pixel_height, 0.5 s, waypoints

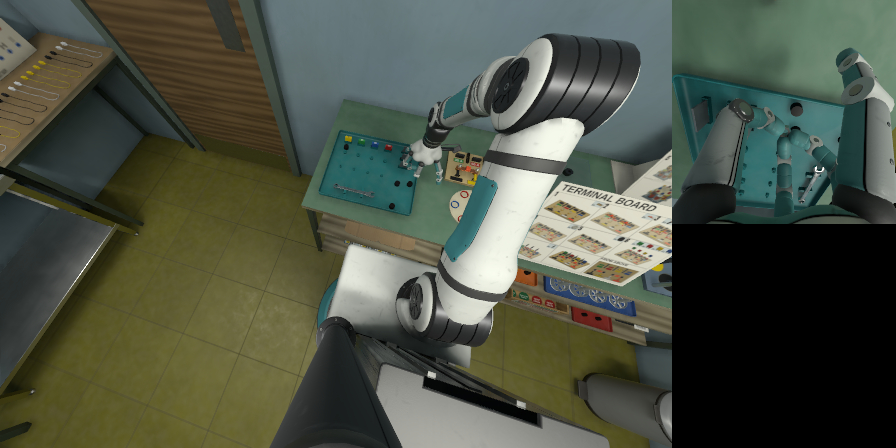R 316 736 513, 3 100 -2, -84 1 -54, 9, tips 0 -13 132, 89 -29 145, 8 10 133, -6 10 132, -91 -30 145. Base. Camera 818, 0 93 36, 100 0 0

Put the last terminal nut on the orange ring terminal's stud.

R470170081500548495491t500505496i500500500m497496497r503497497l500500500 B500500500
